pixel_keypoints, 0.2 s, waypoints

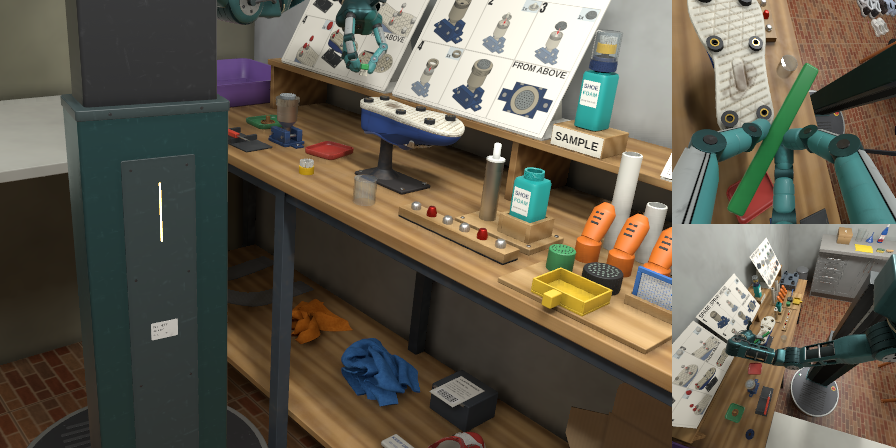R 47 -332 1546, -2 96 -27, -100 -4 -5, 8, tips 0 -23 154, 6 4 148, -5 3 149. Base. Camera 504, 6 -92 -38

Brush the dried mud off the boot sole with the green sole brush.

R526188501529263499519262499t500526488i483490487m517490487 B500500500
